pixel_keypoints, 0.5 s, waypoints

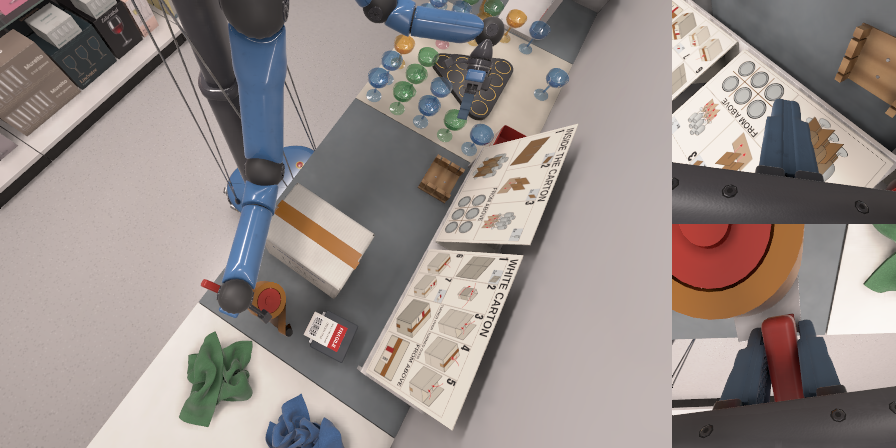R -283 210 908, -28 23 93, -38 87 -32, 26. L 390 -335 977, -18 90 39, 35 -32 88, 0. Base. Camera 1105, 7 -32 -94

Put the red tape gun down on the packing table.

R408608555410604543406614553 L638273500625337500625337500 B500500500
